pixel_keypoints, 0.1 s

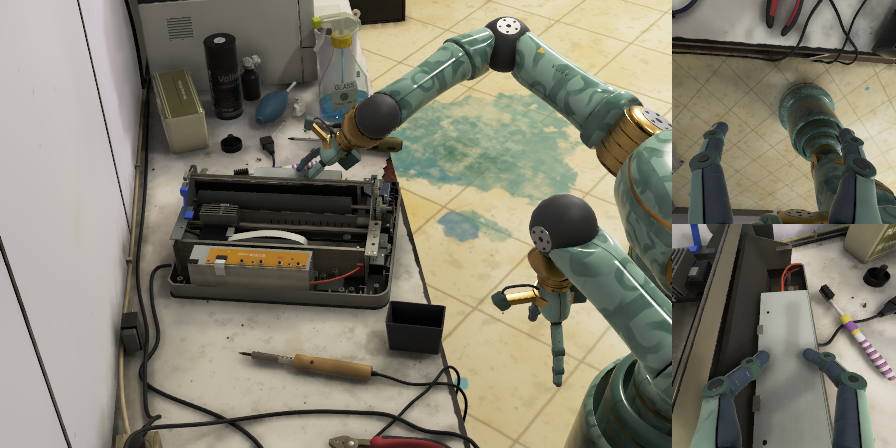R -59 -78 1519, -71 49 51, 12 -63 77, 25, tips 0 -16 96, 0 20 96. L 235 137 1069, 3 78 63, -11 -62 77, 83, tips 0 50 96, 0 -49 97. Camera 1716, -4 -77 -63

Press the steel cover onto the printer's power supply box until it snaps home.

R516374504460449503465421505t500496501i500499501 L719561500694632500720731500
